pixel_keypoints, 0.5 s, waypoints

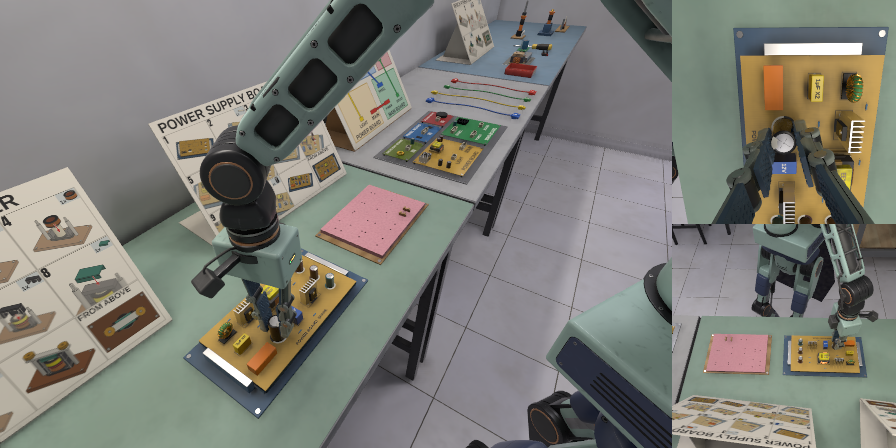R -95 153 558, 3 78 63, -94 -18 28, 23. Base. Camera 528, -3 -78 -63

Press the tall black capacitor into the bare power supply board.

R426559491454646488422631496 B500500500
